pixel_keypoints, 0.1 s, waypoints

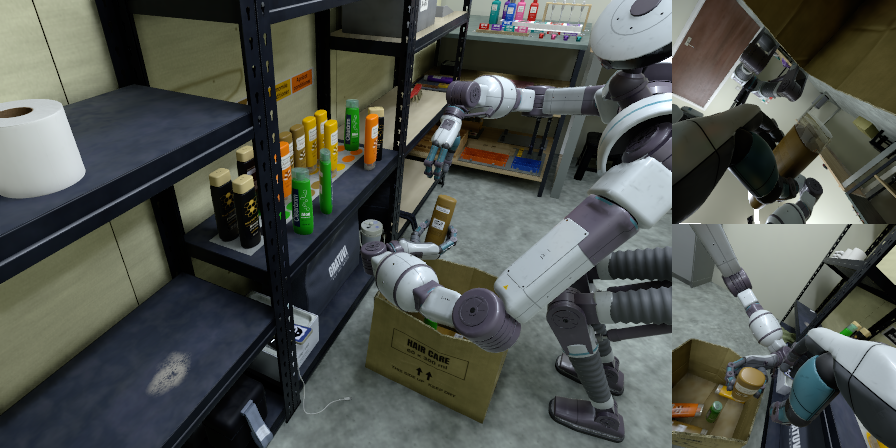R 334 -171 1388, -7 87 48, -61 34 -71, 56, tips 21 20 153, 30 96 155, 5 96 155. L 336 16 1426, 52 -65 55, -85 -36 39, 56, tips 21 -19 153, 30 -95 154, 6 -96 155. Base. Camera 1339, 0 -83 -55

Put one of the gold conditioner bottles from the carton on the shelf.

R610366475607417478598428466t500500500i500500500m500500500 L585535505589489496606496501t500468493i499521496m500512497 B500500500
